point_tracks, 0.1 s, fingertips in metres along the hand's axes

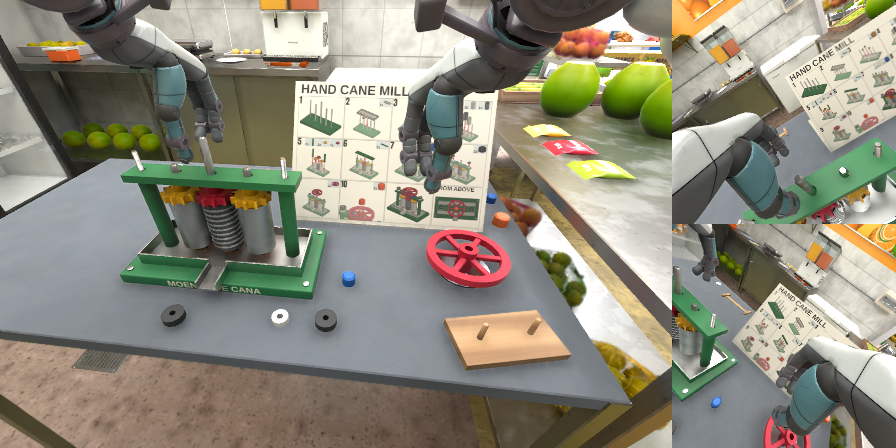R 125 -74 411, 0 81 59, -13 -58 80, 29, tips 21 34 153, 34 82 154, 9 83 154. L -223 -135 476, 2 81 59, -10 59 -80, 56, tips 21 -18 154, 33 -100 156, 9 -90 152. Base. Head 7 36. Camera 397, 0 -81 -59
0: (443.5, 74.7, 0.340)
1: (431.7, 178.0, 0.391)
2: (418.6, 162.6, 0.430)
3 thumb: (0.021, 0.034, 0.153)
4 index: (0.034, 0.082, 0.154)
5 middle: (0.009, 0.083, 0.154)
10: (170.2, 53.8, 0.405)
11: (184.5, 148.3, 0.445)
12: (207.2, 130.9, 0.506)
13 thumb: (0.021, -0.018, 0.154)
14 index: (0.033, -0.100, 0.156)
15 middle: (0.009, -0.090, 0.152)
base: (0.000, 0.000, 0.000)
head: (0.131, 0.628)

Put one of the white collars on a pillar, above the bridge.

0: (443.5, 74.6, 0.340)
1: (431.7, 178.0, 0.391)
2: (418.6, 162.5, 0.430)
3 thumb: (0.021, 0.033, 0.153)
10: (170.2, 53.8, 0.405)
11: (181.2, 150.8, 0.438)
12: (209.7, 129.1, 0.514)
13 thumb: (0.022, 0.009, 0.153)
14 index: (0.025, -0.126, 0.154)
15 middle: (0.007, -0.056, 0.104)
head: (0.134, 0.628)
